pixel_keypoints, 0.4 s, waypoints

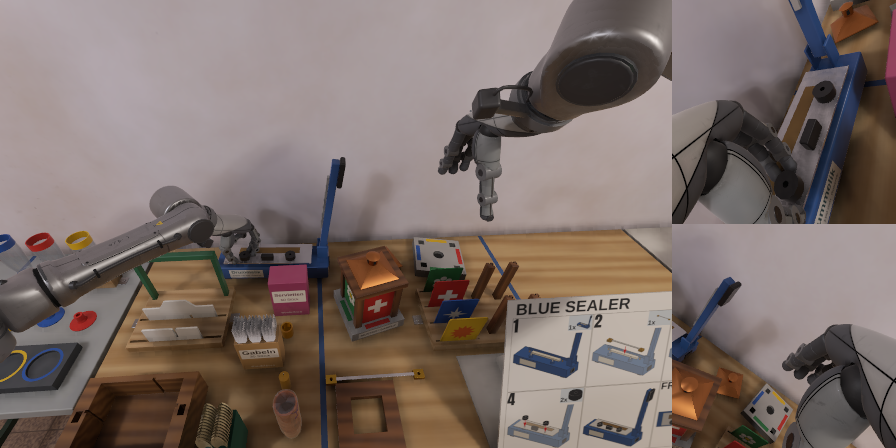R 192 -55 464, 0 76 65, -10 -64 76, 104, tips 9 -10 133, 25 112 135, 7 113 135, -11 113 131. L -243 81 812, -2 77 64, -67 47 -57, 32, tips 15 -27 134, 26 -74 135, 7 -74 135, -11 -43 71. Base. Head -6 40. Camera 669, 0 -76 -65

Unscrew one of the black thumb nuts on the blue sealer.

R651323501 L397490500399543517415543483t500498500i500498500m500503500r500500500 B500500500
